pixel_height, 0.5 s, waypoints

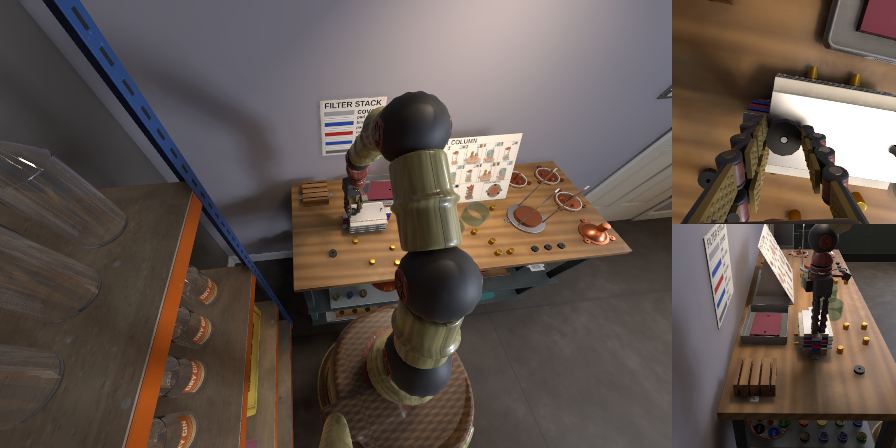R 73 810 610, 0 100 0, 95 0 32, 32. Base. Camera 927, 0 83 55, 100 0 0

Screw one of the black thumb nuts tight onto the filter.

R352209117500627500490
